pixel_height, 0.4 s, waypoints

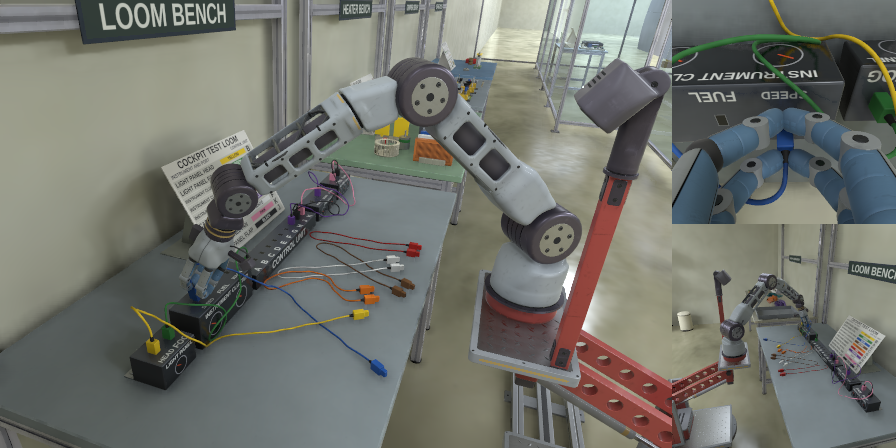R -263 557 821, -36 92 13, -33 0 -94, 0, tips 18 -5 146, 18 5 146, -18 10 147, -18 -8 147. Base. Camera 679, 2 44 90, 100 -4 0

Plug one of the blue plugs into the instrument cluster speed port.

R202287121500500499500t500511495i500484492m500481491r500518491 B500500500
